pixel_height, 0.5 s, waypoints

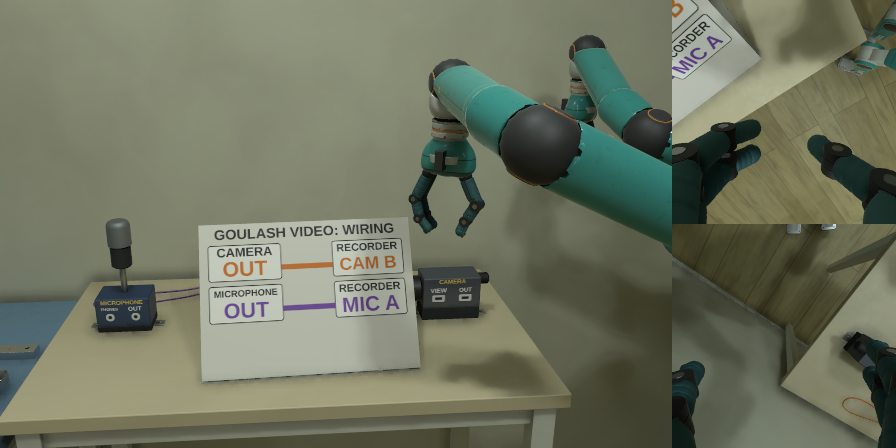R 533 344 1502, 0 100 0, -75 0 -66, 126, tips 0 -75 146, 12 74 147, -12 74 147. L 179 358 1089, -1 100 1, 86 1 -52, 37, tips 0 28 145, 12 -27 146, -12 -27 146. Base. Camera 687, 0 31 95, 100 1 0

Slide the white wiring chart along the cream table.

R575159343500500500500 L444224329500500500501t500500500i500500500m500500500 B501589428
